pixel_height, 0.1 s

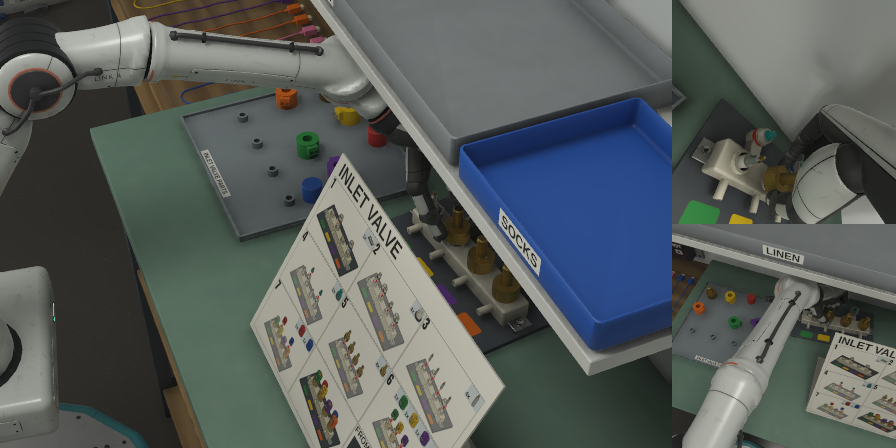R 150 1063 1155, 14 90 -42, 97 -3 26, 16, tips 20 39 176, 22 90 178, 9 62 97, -14 57 87, -30 57 78. Base. Camera 1130, -2 68 74, 100 3 0

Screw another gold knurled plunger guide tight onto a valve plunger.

R457223068500534500485t503518496i502482495m500500496r499501496l500501498 B500500500
